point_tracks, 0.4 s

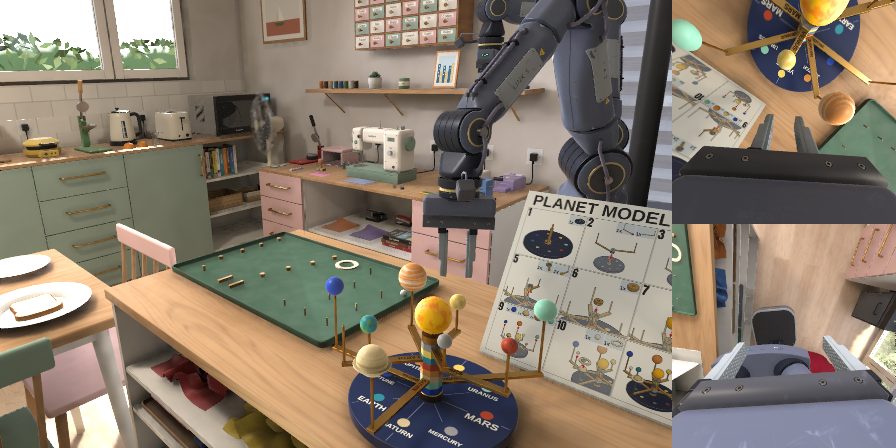R 424 -360 1384, 3 96 29, 48 -27 83, 110. L 199 74 819, 1 98 21, -97 -4 23, 29. Base. Camera 1317, -3 -96 -29
0: (489.2, 49.0, 1.349)
1: (481.1, 95.6, 1.330)
2: (491.5, 93.2, 1.439)
10: (458.1, 196.1, 0.794)
11: (439.8, 266.9, 0.825)
12: (470.5, 268.7, 0.813)
base: (0.000, 0.000, 0.000)

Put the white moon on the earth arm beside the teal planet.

0: (489.2, 49.0, 1.350)
1: (481.0, 95.6, 1.330)
2: (491.5, 93.3, 1.439)
10: (418.5, 206.8, 0.914)
11: (407.4, 271.0, 0.929)
12: (432.7, 268.9, 0.936)
